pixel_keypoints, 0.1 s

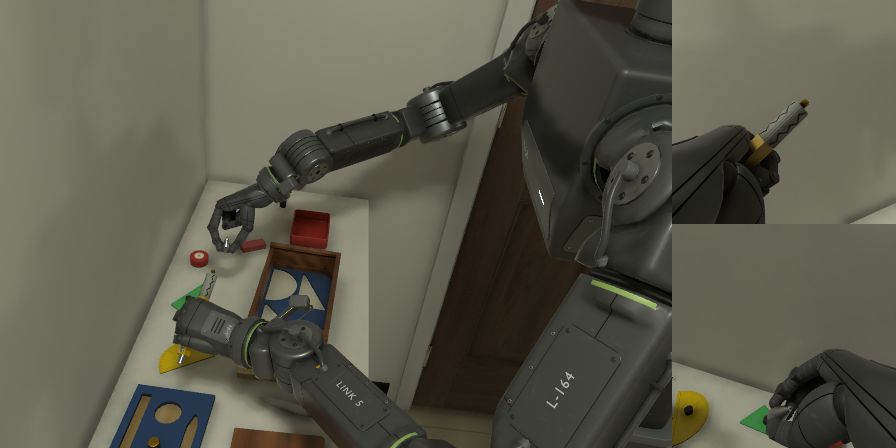R -183 37 960, -22 96 15, -97 -23 6, 6, tips 12 31 103, 20 50 104, 4 49 104, -9 36 47, -18 36 42. L -211 137 813, -55 20 81, 75 54 38, 17, tips -11 -5 100, 17 -35 53, 4 -35 55, -8 -32 46, -18 -31 47. Base. Camera 1516, 12 -81 -57

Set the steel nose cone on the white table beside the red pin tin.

R401435523398534545387530545t501512495i499493497m500493497r500499500l500500500 L385632500365651501341630499t500501500i500499499m500499499r500499501l500497497 B500500500
